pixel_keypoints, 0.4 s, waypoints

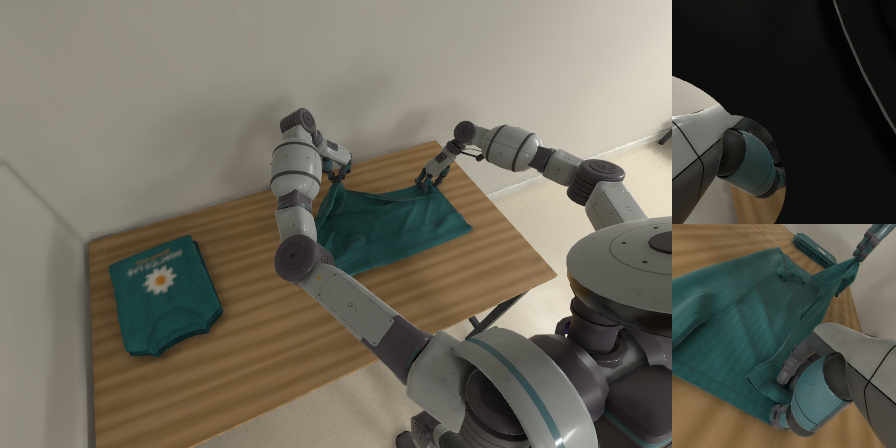R 391 -157 1440, -2 59 81, -92 31 -25, 31, tips 21 33 153, 30 85 154, 6 85 154. L 2 -157 1217, -1 60 80, -99 8 -7, 0, tips 19 -51 153, 30 -59 154, 8 -62 155. Base. Camera 1080, 3 -59 -81

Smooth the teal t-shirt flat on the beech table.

R600412501597441500588445502t500500500i500501500m500500500 L498386510493425509501425510t507467485i499521490m499512493 B499500500
